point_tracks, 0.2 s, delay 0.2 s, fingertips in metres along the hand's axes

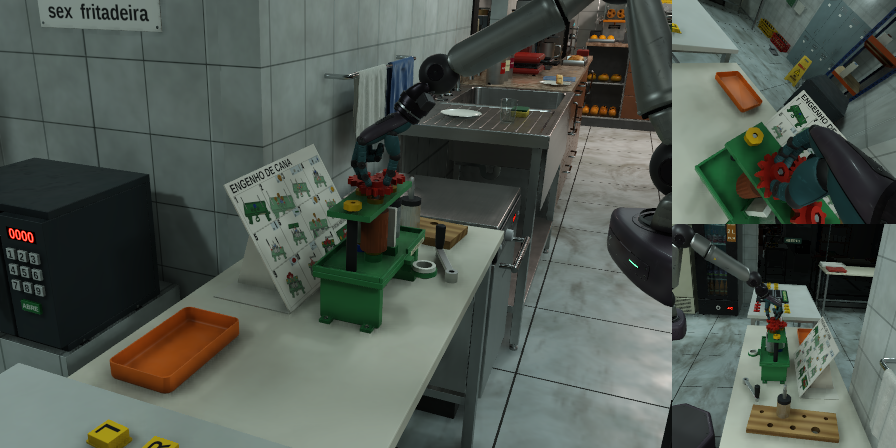R 80 -91 1283, -1 94 34, -100 -3 6, 22, tips 15 26 125, 24 61 126, 6 63 126, -10 40 66, -21 39 59. Base. Camera 1380, 1 -94 -34
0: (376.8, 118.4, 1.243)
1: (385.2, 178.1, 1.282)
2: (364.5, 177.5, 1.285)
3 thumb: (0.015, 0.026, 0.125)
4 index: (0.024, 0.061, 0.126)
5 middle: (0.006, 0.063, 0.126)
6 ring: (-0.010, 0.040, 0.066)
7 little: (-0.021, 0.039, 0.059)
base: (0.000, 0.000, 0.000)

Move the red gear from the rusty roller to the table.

0: (377.8, 105.7, 1.234)
1: (382.0, 166.1, 1.274)
2: (369.7, 165.7, 1.276)
3 thumb: (0.017, 0.046, 0.119)
4 index: (0.022, 0.050, 0.122)
5 middle: (0.005, 0.055, 0.122)
6 ring: (-0.010, 0.040, 0.061)
7 little: (-0.021, 0.039, 0.056)
